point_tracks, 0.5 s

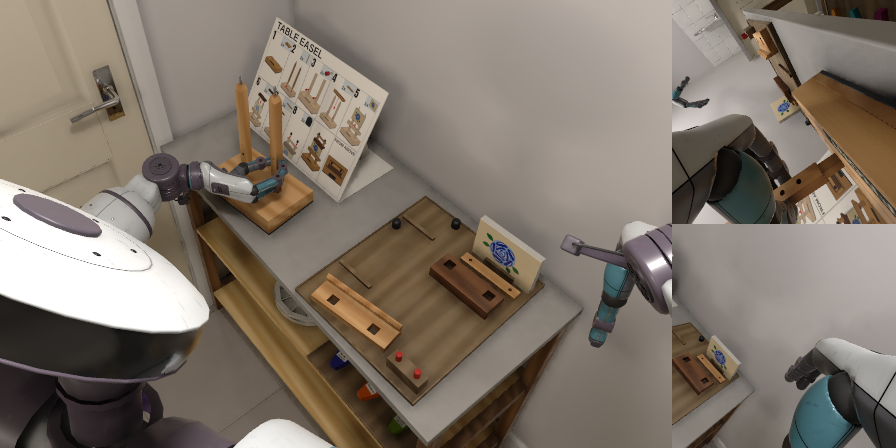R 382 98 845, 0 65 76, 52 -65 56, 119, tips 21 -14 152, 30 130 154, 6 130 155. L -143 -134 1428, 71 -50 49, -70 -57 44, 14, tips 21 -40 153, 29 -75 154, 5 -75 154. Base. Camera 1129, 0 -65 -76
0: (646.0, 239.5, 0.754)
1: (598.5, 332.2, 0.807)
2: (625.5, 259.8, 0.884)
3: (0.021, -0.014, 0.152)
4: (0.030, 0.130, 0.154)
5: (0.006, 0.130, 0.155)
10: (232.4, 189.9, 1.369)
11: (268.6, 161.5, 1.435)
12: (278.3, 169.3, 1.420)
13: (0.021, -0.040, 0.153)
14: (0.029, -0.075, 0.154)
15: (0.005, -0.075, 0.154)
base: (0.000, 0.000, 0.000)

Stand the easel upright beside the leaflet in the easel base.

0: (646.3, 239.6, 0.754)
1: (598.6, 332.4, 0.807)
2: (625.6, 260.0, 0.884)
10: (233.1, 194.1, 1.379)
11: (270.9, 167.3, 1.442)
12: (276.6, 171.9, 1.433)
13: (0.023, -0.060, 0.146)
14: (0.030, -0.063, 0.150)
15: (0.006, -0.068, 0.151)
